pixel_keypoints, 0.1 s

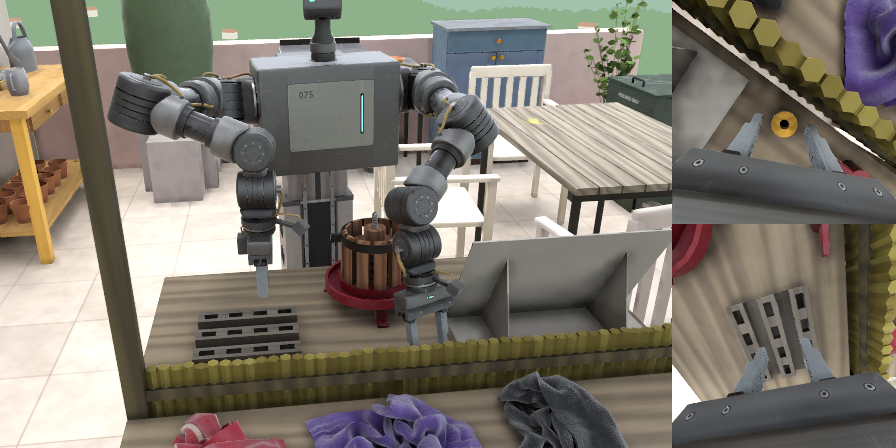R -149 124 1330, 1 91 40, 9 40 -91, 47. L 186 243 1299, 14 97 19, -87 21 -45, 58. Base. Camera 802, -2 -91 -41

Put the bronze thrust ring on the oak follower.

R423510500 L584596501576690501607672501 B500500500
